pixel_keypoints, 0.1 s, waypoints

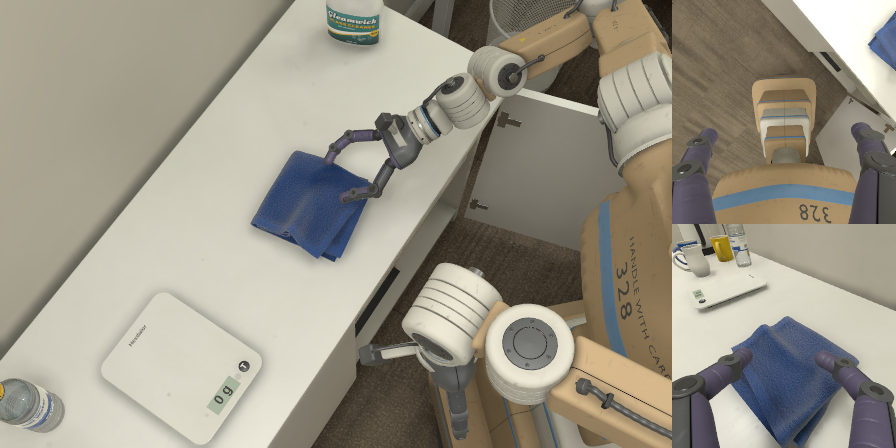R 5 -78 1294, -82 49 30, -33 -83 45, 60, tips 0 -39 146, 0 38 146. L 121 160 885, 10 35 93, -20 -91 37, 126, tips 0 75 146, 0 -74 147. Camera 1996, -3 -37 -93

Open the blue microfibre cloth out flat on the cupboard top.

R560371494518470492493420485t500499500i500501500 L610675499590618499622806500
